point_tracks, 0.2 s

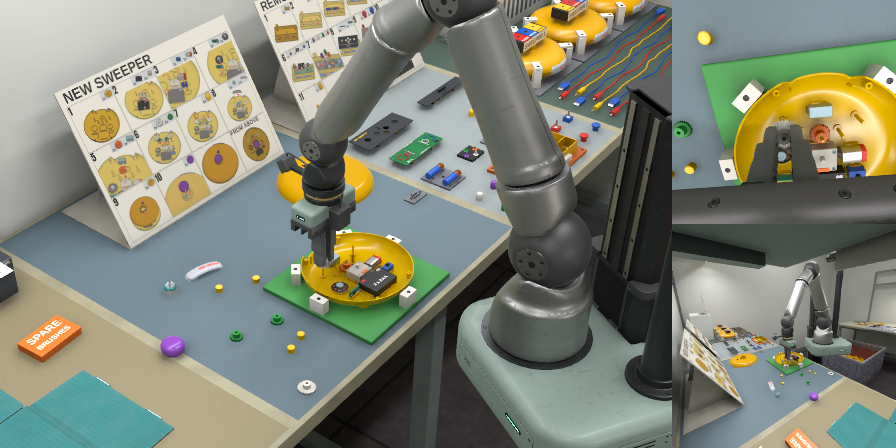R -21 53 1749, 0 82 58, 64 -44 63, 11. Base. Camera 1112, 0 -82 -58
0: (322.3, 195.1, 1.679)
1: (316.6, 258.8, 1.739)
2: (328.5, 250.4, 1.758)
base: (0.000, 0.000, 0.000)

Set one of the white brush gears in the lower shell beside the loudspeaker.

0: (321.7, 199.2, 1.684)
1: (318.1, 261.1, 1.747)
2: (325.9, 255.7, 1.760)
